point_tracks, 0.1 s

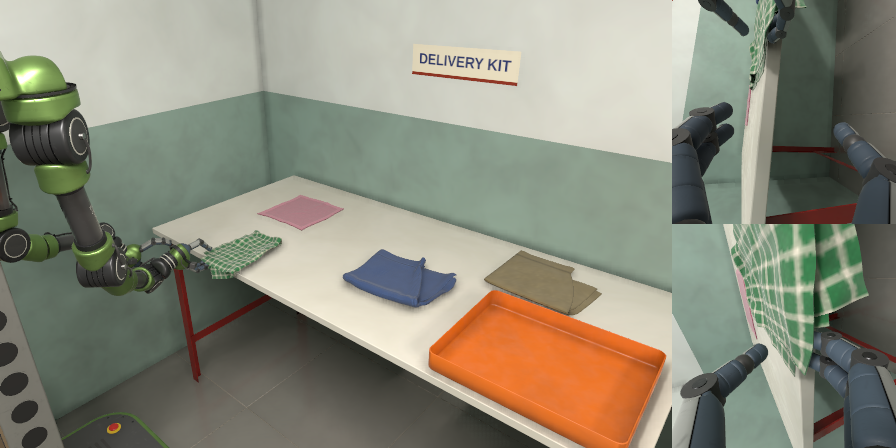R -461 112 1842, 58 1 81, -23 96 15, 32, tips 0 -25 146, 12 24 146, -12 24 146. L -625 124 1897, 93 7 36, -16 96 23, 100, tips 0 59 145, 12 -57 147, -12 -58 147. Base. Camera 1704, -2 -90 -43
0: (177.8, 255.7, 1.744)
1: (207.1, 247.5, 1.838)
2: (204.2, 261.2, 1.846)
3: (0.000, -0.025, 0.146)
4: (0.012, 0.024, 0.146)
5: (-0.012, 0.024, 0.146)
10: (129.9, 255.2, 1.854)
11: (163.5, 272.1, 1.911)
12: (166.3, 241.3, 1.884)
13: (0.000, 0.059, 0.145)
14: (0.012, -0.057, 0.147)
15: (-0.012, -0.058, 0.147)
base: (0.000, 0.000, 0.000)

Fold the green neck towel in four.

0: (177.7, 256.8, 1.745)
1: (206.8, 249.7, 1.839)
2: (204.4, 261.2, 1.846)
3: (0.000, -0.020, 0.146)
4: (0.012, 0.020, 0.146)
5: (-0.012, 0.019, 0.146)
10: (129.9, 255.2, 1.854)
11: (163.5, 272.1, 1.911)
12: (166.4, 241.2, 1.883)
14: (0.012, -0.058, 0.147)
